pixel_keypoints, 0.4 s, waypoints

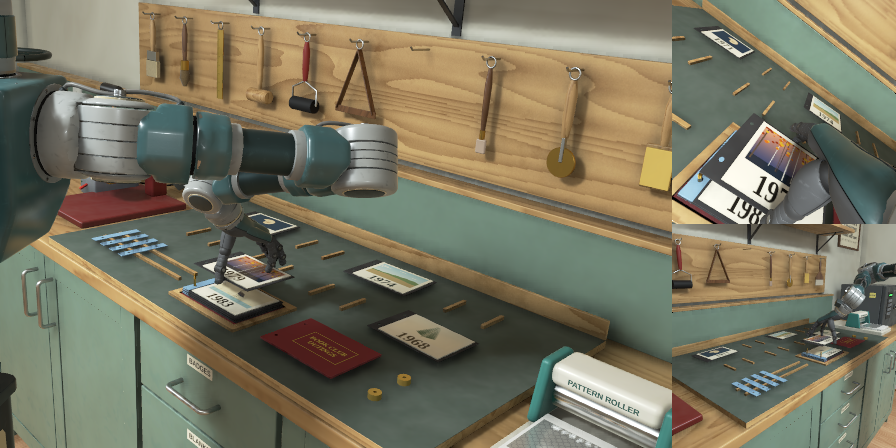R -182 88 1385, -13 91 39, 68 -21 71, 96, tips 12 -9 123, 24 127 113, 4 117 125, -15 127 113, -28 77 109. Base. Camera 612, 6 -95 -31

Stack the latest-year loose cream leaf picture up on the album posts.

R407494490378591490425568490t499507502i500500500m500493502r500500500l499501500 B500500500
